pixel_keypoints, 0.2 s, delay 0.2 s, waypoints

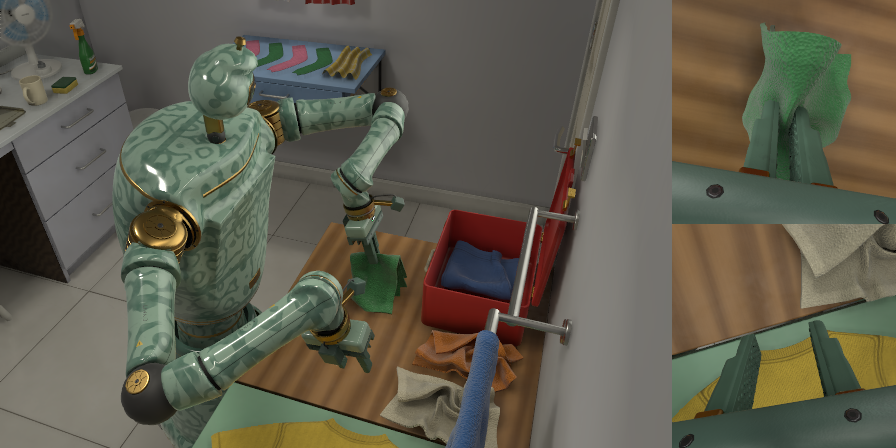R 33 253 1100, 31 64 70, 89 6 -45, 39. L 89 75 1404, 26 82 52, -36 58 -73, 10. Base. Camera 1026, -4 -79 -61

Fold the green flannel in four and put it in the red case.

R496654500 L524494503535562506538553502 B500500500
